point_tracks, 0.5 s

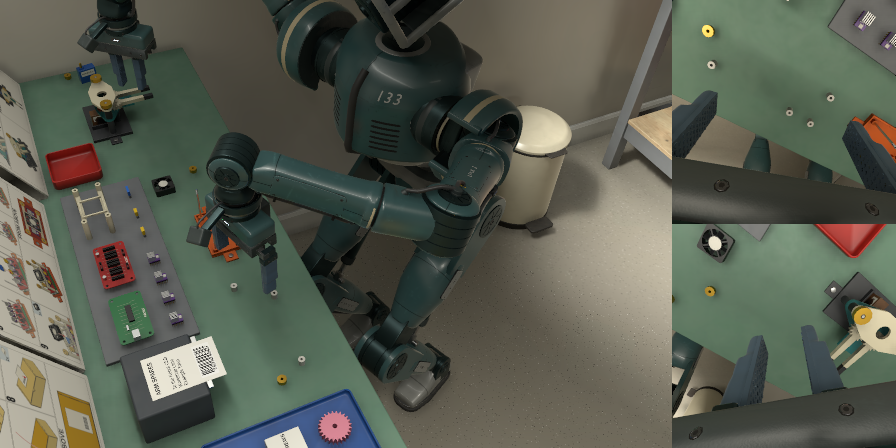R -403 -283 1413, -3 68 73, -97 -21 16, 31. L -142 60 1115, -2 69 72, -68 -54 50, 110. Base. Camera 1839, 2 -69 -72
0: (119.2, 26.0, 1.326)
1: (142.6, 81.9, 1.409)
2: (119.0, 77.4, 1.417)
10: (237.8, 206.8, 1.029)
11: (219.2, 238.5, 1.148)
12: (270.3, 285.8, 1.082)
base: (0.000, 0.000, 0.000)

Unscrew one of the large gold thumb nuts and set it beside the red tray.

0: (108.2, 25.5, 1.346)
1: (123.5, 85.4, 1.419)
2: (118.5, 71.2, 1.450)
10: (237.7, 206.9, 1.029)
11: (219.1, 238.7, 1.148)
12: (270.2, 285.9, 1.083)
